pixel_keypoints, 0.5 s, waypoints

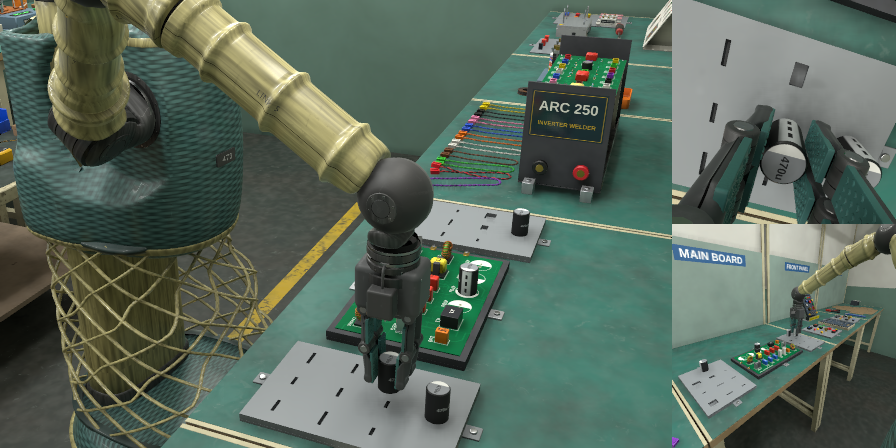R 69 176 976, 1 90 43, 92 16 -35, 27. Base. Camera 639, 0 -90 -43

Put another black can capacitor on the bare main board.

R603489609593603598606607609
